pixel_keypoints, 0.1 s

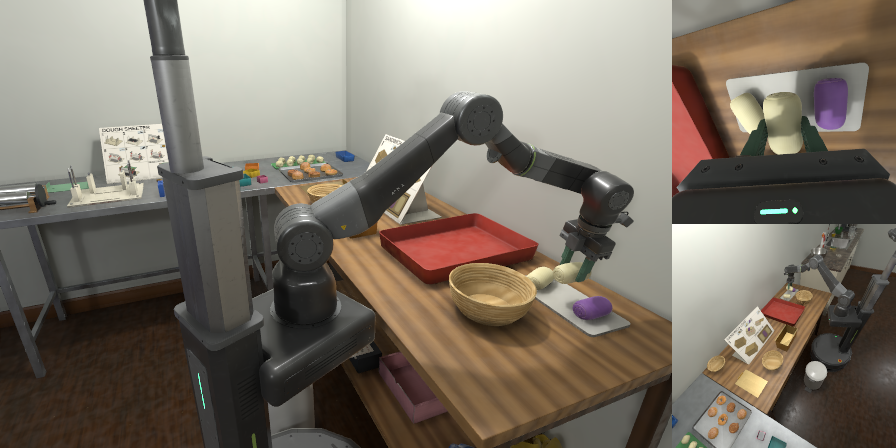R 603 118 1031, -4 84 54, 29 53 -80, 45. Base. Camera 615, -1 -92 -39

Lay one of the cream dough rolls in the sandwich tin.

R752505498726554495743574501
